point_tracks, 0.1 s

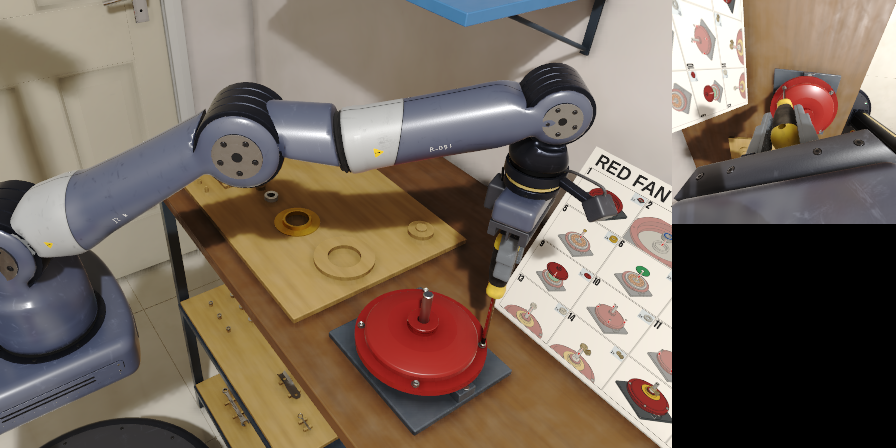R 223 48 760, -3 78 62, -55 51 -66, 31. Base. Camera 715, 3 -78 -62
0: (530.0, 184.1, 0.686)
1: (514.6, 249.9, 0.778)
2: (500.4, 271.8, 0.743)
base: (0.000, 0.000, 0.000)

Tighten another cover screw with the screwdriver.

0: (528.6, 185.9, 0.686)
1: (519.3, 257.8, 0.768)
2: (493.7, 266.8, 0.753)
